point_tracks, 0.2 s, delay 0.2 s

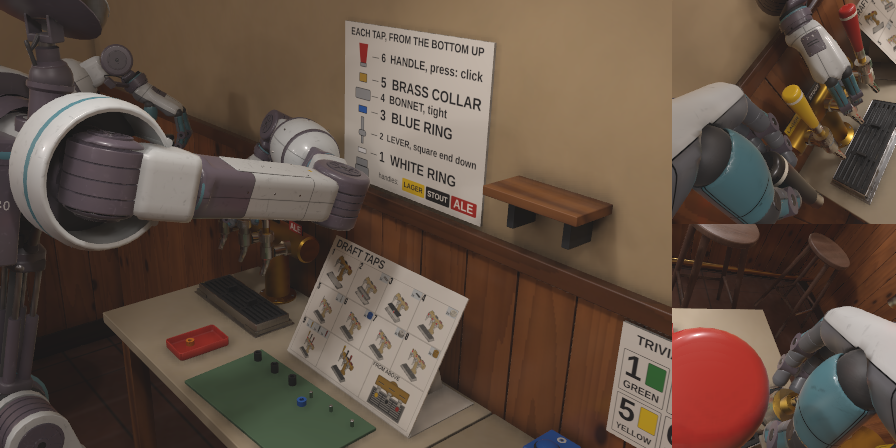R -237 -14 1934, 7 93 36, -99 3 12, 38, tips 21 29 153, 34 87 154, 9 87 155. L -444 -204 1995, 0 93 37, -100 1 -4, 20, tips 21 -38 152, 33 -79 154, 8 -77 153. Camera 947, 0 -93 -37
0: (237.1, 172.8, 1.891)
1: (253.5, 217.3, 1.930)
2: (231.3, 217.9, 1.937)
3: (0.021, 0.029, 0.153)
4: (0.034, 0.087, 0.154)
5: (0.009, 0.087, 0.155)
10: (163.3, 100.6, 1.951)
11: (159.3, 145.6, 1.994)
12: (174.4, 145.5, 1.996)
13: (0.021, -0.038, 0.152)
14: (0.033, -0.079, 0.154)
15: (0.008, -0.077, 0.153)

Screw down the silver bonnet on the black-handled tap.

0: (218.5, 176.6, 1.882)
1: (237.5, 220.5, 1.921)
2: (216.0, 222.2, 1.929)
3: (0.021, 0.031, 0.153)
4: (0.033, 0.087, 0.154)
10: (163.3, 100.4, 1.950)
11: (162.2, 145.5, 1.994)
12: (171.6, 145.4, 1.995)
13: (0.024, -0.068, 0.141)
14: (0.031, -0.062, 0.148)
15: (0.008, -0.064, 0.148)
